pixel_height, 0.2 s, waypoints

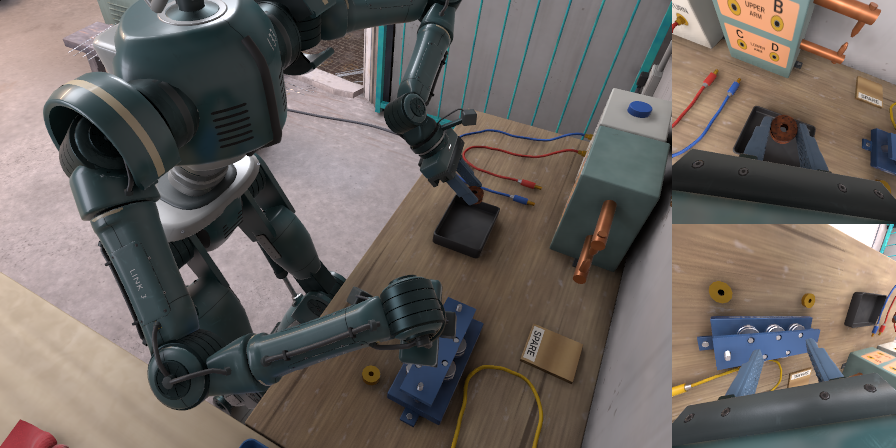R 128 662 410, 24 88 40, 14 -44 89, 60. L 254 658 724, 66 71 -24, -35 1 -94, 35. Base. Camera 768, -1 72 70, 100 2 0

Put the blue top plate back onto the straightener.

R417331106480449484501 L471189110500501500465 B500500500
